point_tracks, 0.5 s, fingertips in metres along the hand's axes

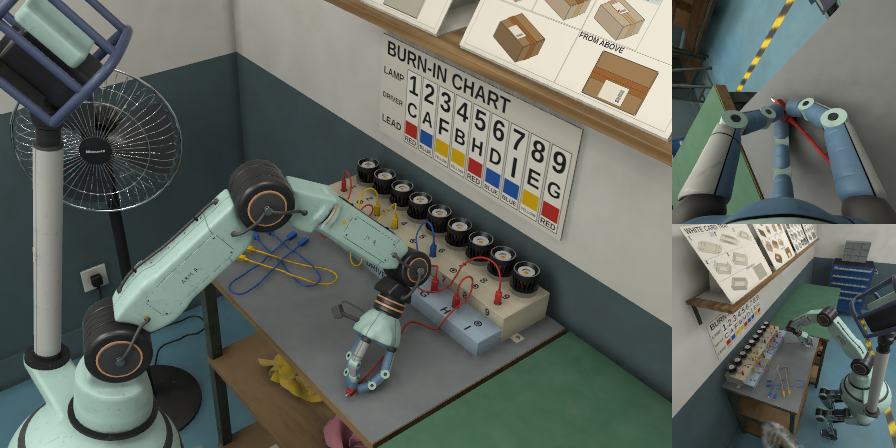R 39 312 1553, -40 92 -2, 43 21 88, 7, tips 0 -9 146, 12 4 146, -12 4 146. Base. Camera 1161, 0 -82 -57
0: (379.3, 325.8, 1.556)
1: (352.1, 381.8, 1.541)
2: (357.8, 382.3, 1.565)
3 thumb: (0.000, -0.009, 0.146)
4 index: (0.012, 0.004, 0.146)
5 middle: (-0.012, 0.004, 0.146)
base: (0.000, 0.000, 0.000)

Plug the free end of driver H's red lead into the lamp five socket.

0: (380.4, 300.2, 1.540)
1: (356.9, 357.4, 1.542)
2: (362.1, 357.1, 1.559)
3 thumb: (0.000, 0.003, 0.140)
4 index: (-0.010, -0.004, 0.133)
5 middle: (0.010, -0.004, 0.133)
